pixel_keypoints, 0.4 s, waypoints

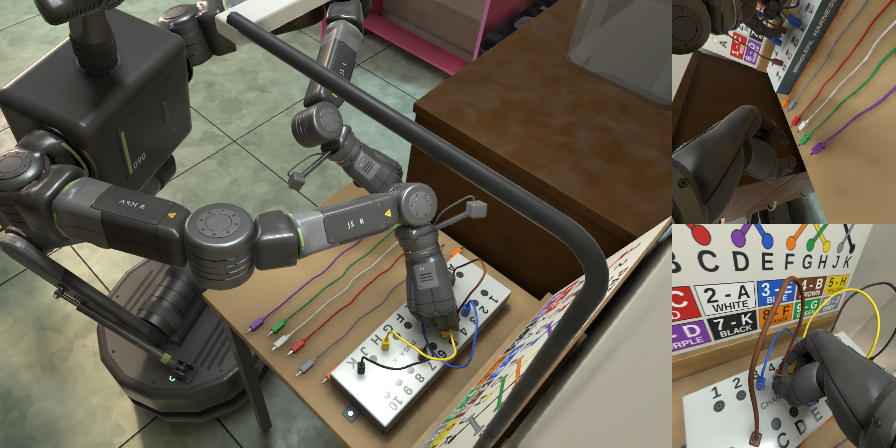R 203 160 930, 40 58 71, -5 79 -61, 7, tips 15 31 124, 16 62 125, 6 43 71, -10 40 64, -21 39 58. L 96 -56 1081, 32 25 91, -74 -54 40, 8, tips 15 -31 124, 16 -64 126, 6 -44 74, -10 -40 66, -22 -39 60. Base. Camera 900, 0 -62 -79

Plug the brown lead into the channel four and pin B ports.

R588549460607594466609620462t501499501i499504500m499500505r500500501l500500502 L520460518540459514552472512t500499500i500501500m500500500r500500500l500500500 B500500500
